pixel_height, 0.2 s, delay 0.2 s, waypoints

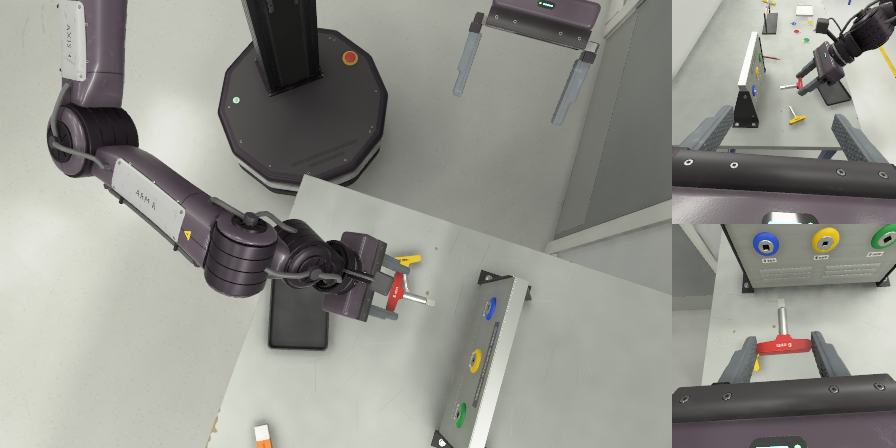R 89 774 38, 64 74 -18, -27 0 -96, 59. L 210 583 257, -25 51 -83, -93 10 34, 110. Camera 892, 0 98 18, 100 0 0

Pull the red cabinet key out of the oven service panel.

R329299102498485491491 L508099308500500500500
